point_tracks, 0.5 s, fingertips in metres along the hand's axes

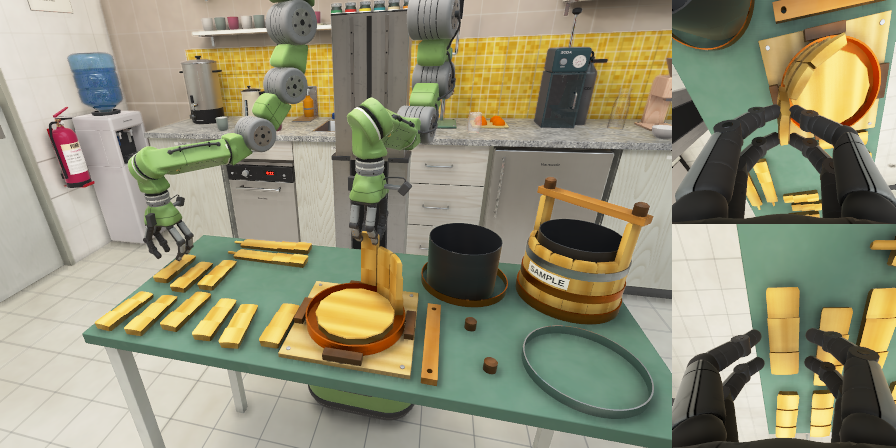R -461 78 1066, 5 90 43, 96 7 -25, 49, tips 18 -32 147, 18 32 146, -18 33 147, -18 -33 147. L 76 25 862, 3 91 42, -45 39 -80, 7, tips 19 12 146, 18 -11 147, -18 -10 147, -18 12 146. Base. Camera 1370, -4 -90 -43
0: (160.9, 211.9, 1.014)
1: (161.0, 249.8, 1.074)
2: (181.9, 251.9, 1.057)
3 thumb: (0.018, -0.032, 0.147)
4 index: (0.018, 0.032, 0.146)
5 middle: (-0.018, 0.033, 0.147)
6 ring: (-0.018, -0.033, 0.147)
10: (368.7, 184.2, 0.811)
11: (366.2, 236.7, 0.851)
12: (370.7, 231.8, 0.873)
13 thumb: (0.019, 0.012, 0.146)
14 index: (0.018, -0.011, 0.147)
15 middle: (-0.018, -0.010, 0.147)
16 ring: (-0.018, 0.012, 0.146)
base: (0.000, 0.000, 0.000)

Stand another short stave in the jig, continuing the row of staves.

0: (162.2, 215.3, 1.019)
1: (161.9, 252.8, 1.079)
2: (182.6, 255.1, 1.061)
3 thumb: (0.018, -0.033, 0.147)
4 index: (0.018, 0.032, 0.147)
10: (369.6, 185.9, 0.806)
11: (367.7, 237.9, 0.849)
12: (371.1, 234.2, 0.865)
13 thumb: (0.019, 0.003, 0.143)
14 index: (0.018, 0.003, 0.141)
15 middle: (-0.018, 0.004, 0.140)
16 ring: (-0.018, -0.002, 0.141)
